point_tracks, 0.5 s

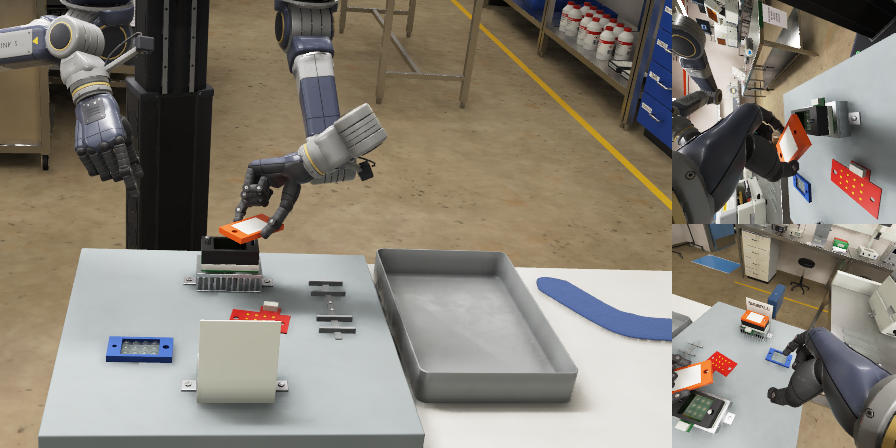R -307 -67 1472, 34 83 44, 10 43 -89, 39, tips 15 10 124, 15 84 125, 6 43 74, -10 40 66, -21 39 59. L -136 -1 1584, -48 87 -9, 73 34 -59, 32, tips 15 -15 124, 15 -79 126, 6 -45 63, -10 -43 56, -22 -42 51. Base. Camera 815, 10 -90 -42
0: (99.8, 110.2, 1.419)
1: (136.1, 172.0, 1.498)
2: (133.0, 187.2, 1.445)
3: (0.015, 0.010, 0.124)
4: (0.015, 0.084, 0.125)
5: (0.006, 0.043, 0.074)
6: (-0.010, 0.040, 0.066)
7: (-0.021, 0.039, 0.059)
10: (287.6, 159.2, 1.595)
11: (263.3, 227.8, 1.569)
12: (241.7, 217.0, 1.599)
13: (0.015, -0.015, 0.124)
14: (0.015, -0.079, 0.126)
15: (0.006, -0.045, 0.063)
16: (-0.010, -0.043, 0.056)
17: (-0.022, -0.042, 0.051)
base: (0.000, 0.000, 0.000)

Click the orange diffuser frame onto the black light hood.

0: (99.7, 110.1, 1.418)
1: (136.0, 172.0, 1.498)
2: (132.8, 187.2, 1.445)
7: (-0.022, 0.039, 0.059)
10: (282.4, 157.5, 1.597)
11: (241.5, 218.2, 1.591)
12: (234.0, 209.2, 1.621)
13: (0.015, -0.026, 0.123)
14: (0.016, -0.068, 0.125)
